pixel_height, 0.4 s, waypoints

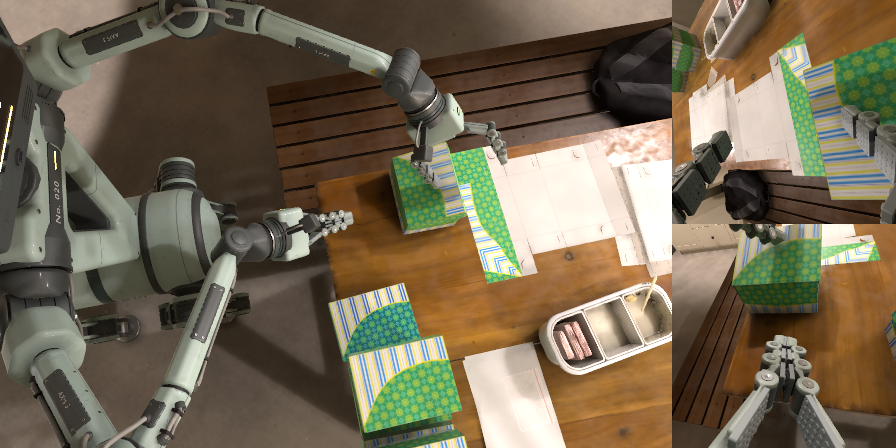R 10 879 239, 71 60 36, 17 34 -92, 0. L 242 828 313, 59 70 -40, -80 58 -15, 116. Camera 969, 0 97 25, 100 0 0

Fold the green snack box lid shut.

R342218090 L468176116500500500500
